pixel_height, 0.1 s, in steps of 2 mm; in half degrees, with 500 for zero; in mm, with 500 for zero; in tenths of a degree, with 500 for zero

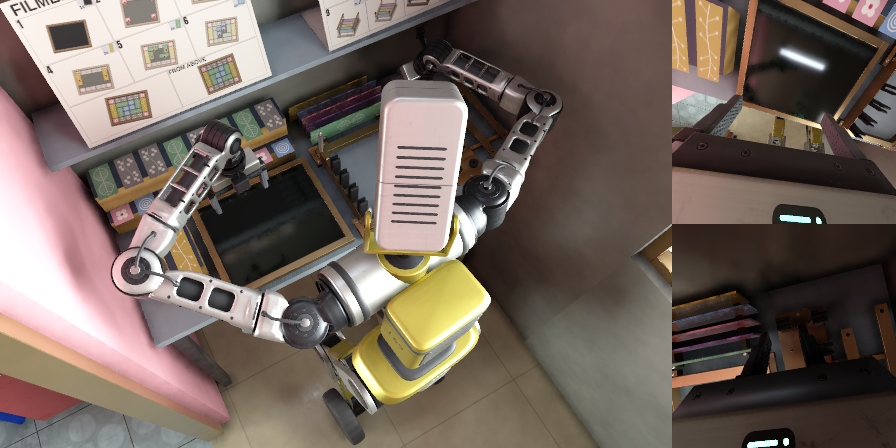R 193 1120 1057, -25 86 45, 88 0 48, 38. L -229 996 591, 0 100 0, 83 0 56, 110. Base. Camera 2049, -1 89 46, 100 1 0

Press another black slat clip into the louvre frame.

R406077464500500500500 L240194527 B500500500
